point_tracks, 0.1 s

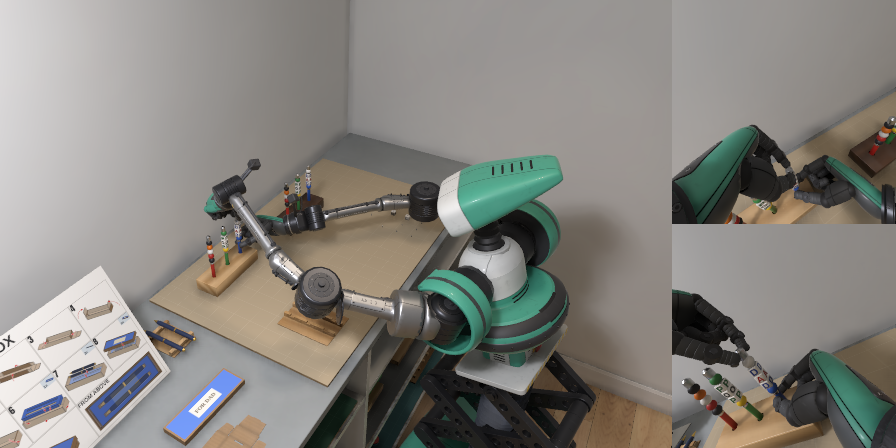R -270 51 1661, -72 64 -28, -65 -46 61, 0, tips 15 37 124, 16 56 125, 7 45 63, -10 43 56, -22 42 51. L -276 -23 1597, 25 56 79, 77 38 -51, 1, tips 15 -35 125, 16 -58 125, 7 -44 66, -10 -41 59, -22 -40 54. Base. Camera 1092, 1 -81 -58
0: (271.6, 214.2, 1.694)
1: (242.1, 242.7, 1.655)
2: (238.3, 239.3, 1.667)
3: (0.015, 0.037, 0.124)
4: (0.016, 0.056, 0.125)
5: (0.007, 0.045, 0.063)
6: (-0.010, 0.043, 0.056)
7: (-0.022, 0.042, 0.051)
10: (216.1, 188.1, 1.502)
11: (236.8, 216.0, 1.592)
12: (231.6, 213.1, 1.603)
13: (0.015, -0.035, 0.125)
14: (0.016, -0.058, 0.125)
15: (0.007, -0.044, 0.066)
16: (-0.010, -0.041, 0.059)
17: (-0.022, -0.040, 0.054)
base: (0.000, 0.000, 0.000)

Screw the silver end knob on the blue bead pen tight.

0: (271.6, 214.3, 1.694)
1: (242.2, 242.8, 1.655)
2: (238.3, 239.4, 1.667)
3: (0.018, 0.053, 0.118)
4: (0.019, 0.039, 0.118)
7: (-0.021, 0.042, 0.051)
10: (216.9, 188.3, 1.501)
11: (237.0, 215.7, 1.593)
12: (231.7, 213.2, 1.602)
17: (-0.022, -0.040, 0.053)
